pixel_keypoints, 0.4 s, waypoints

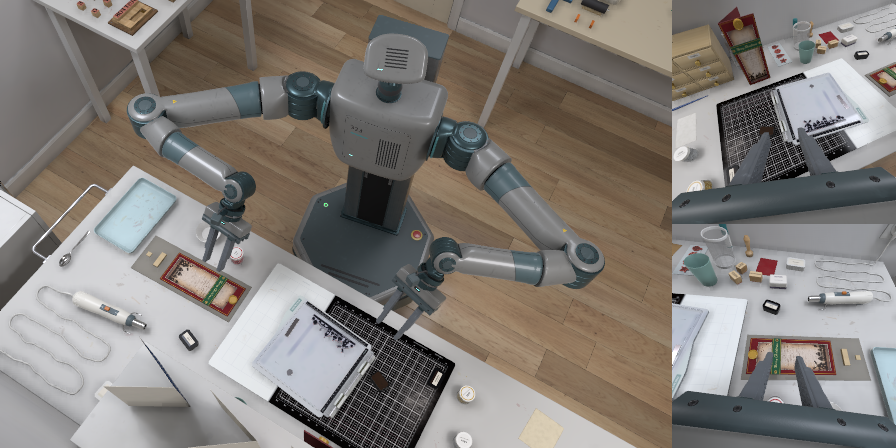R -345 107 1688, -35 78 51, -82 -53 24, 40. L 141 267 1555, -47 74 48, -70 -64 31, 51. Base. Camera 1676, 4 -47 -88

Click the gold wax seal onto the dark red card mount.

R385494499382552499366535499 L577604500543637500562665500 B500500500
